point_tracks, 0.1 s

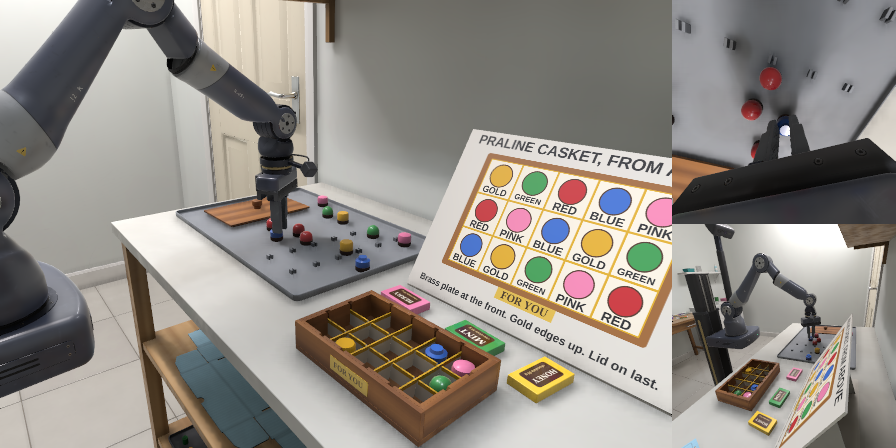R -122 3 1029, 0 94 35, -28 34 -90, 17. Base. Camera 393, 1 -94 -34
0: (276.3, 170.7, 0.987)
1: (282.1, 221.7, 1.045)
2: (275.5, 227.4, 1.012)
base: (0.000, 0.000, 0.000)

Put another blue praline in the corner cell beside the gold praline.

0: (276.2, 168.5, 0.984)
1: (281.8, 220.1, 1.041)
2: (275.7, 225.2, 1.011)
